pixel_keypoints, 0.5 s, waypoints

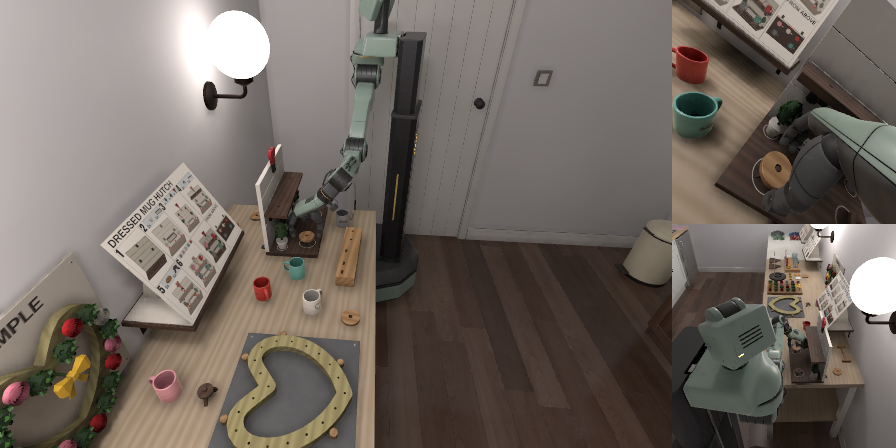R -116 33 1383, -3 82 57, -99 -8 6, 77, tips 19 7 148, 30 102 150, 8 103 150, -13 48 79. Base. Camera 896, -1 -81 -58

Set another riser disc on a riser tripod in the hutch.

R475467492485509493463505492t501502500i500500500m500500500r500500500 B500500500
